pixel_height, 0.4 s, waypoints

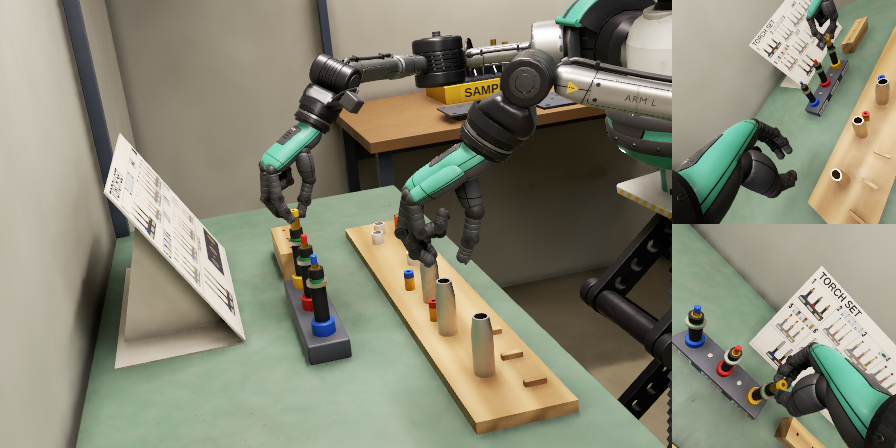R -114 380 1197, 1 100 0, -92 1 -38, 5, tips 13 36 124, 24 57 126, 6 56 125, -10 41 57, -22 41 52. L 84 340 853, 0 100 0, 95 0 -32, 23, tips 15 -27 124, 24 -66 126, 7 -65 126, -10 -40 66, -21 -39 59. Base. Camera 519, -4 32 95, 99 12 0

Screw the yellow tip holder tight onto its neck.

R293211139500542500495t504516495i498491497m500492497r500502499l500501499 L445251180500500500499m500500500r500500500l500499499 B500500500
